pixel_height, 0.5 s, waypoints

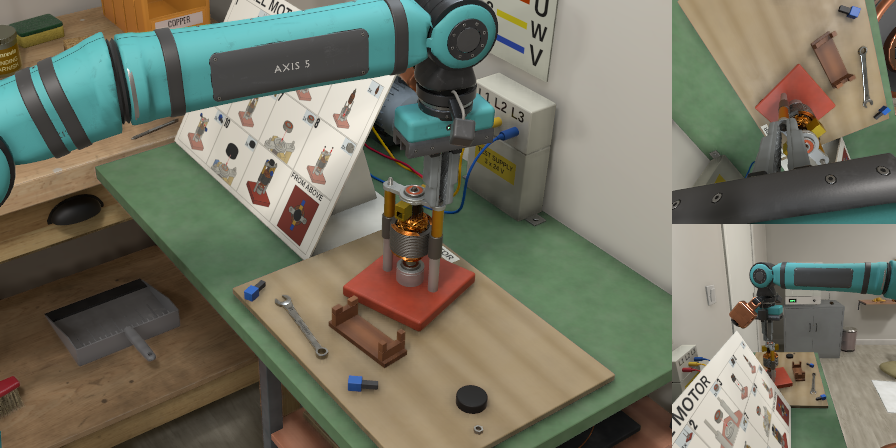R 127 671 1046, 0 100 0, -94 0 -35, 9. Camera 853, 0 56 83, 100 0 0

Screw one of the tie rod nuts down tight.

R438193182500509500491
